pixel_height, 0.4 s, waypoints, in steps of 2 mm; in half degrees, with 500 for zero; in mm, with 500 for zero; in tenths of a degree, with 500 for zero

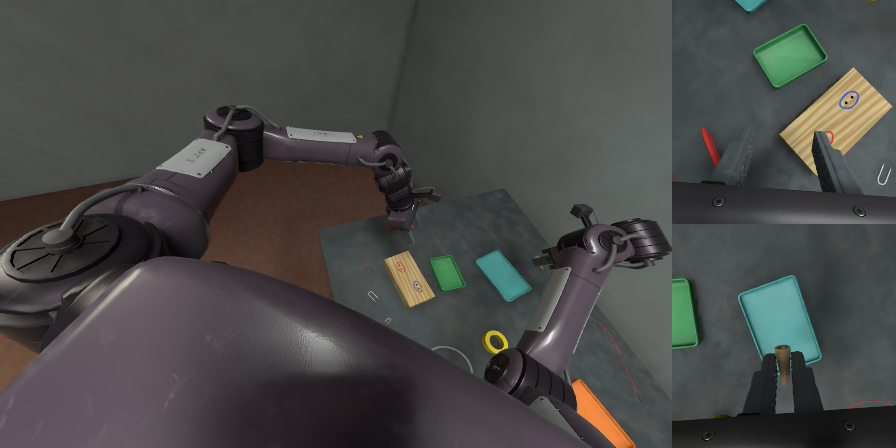R 543 595 241, 0 98 21, 98 -4 17, 12. L 222 607 336, 45 87 -21, -43 0 -90, 50. Base. Camera 1566, 0 86 51, 100 0 0

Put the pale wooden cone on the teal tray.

R516266440496510503488 L413231479 B500500500
